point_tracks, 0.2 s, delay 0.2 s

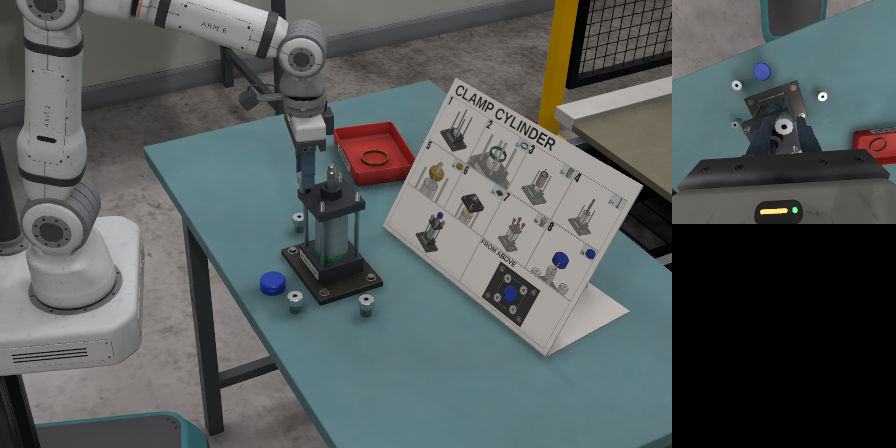R -50 -82 1559, 0 81 58, -22 -57 79, 36. Camera 1027, 0 -81 -58
0: (303.3, 108.3, 1.489)
1: (307.7, 182.1, 1.537)
2: (301.1, 164.1, 1.581)

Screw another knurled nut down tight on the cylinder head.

0: (306.2, 86.7, 1.459)
1: (315.8, 161.5, 1.510)
2: (298.6, 146.0, 1.548)
